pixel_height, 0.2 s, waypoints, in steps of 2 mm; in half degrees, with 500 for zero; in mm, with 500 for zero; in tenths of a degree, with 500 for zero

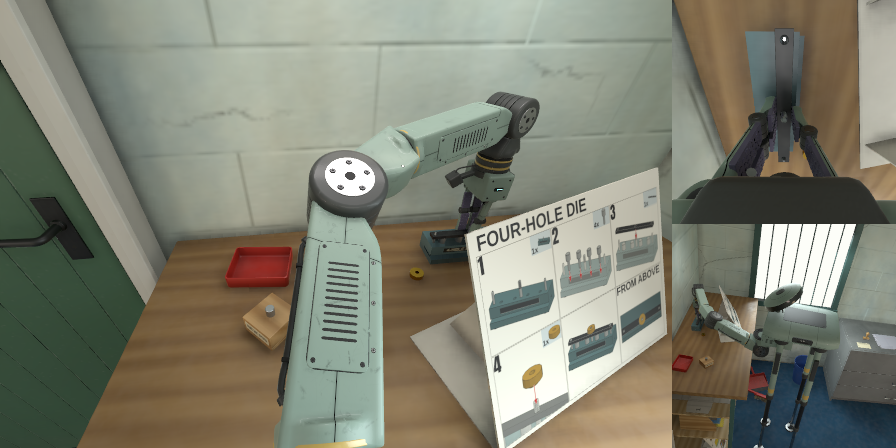R 302 393 526, 0 100 0, 12 0 -99, 18. Base. Camera 1353, 0 59 81, 100 0 0

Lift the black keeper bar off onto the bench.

R470224484500500500482
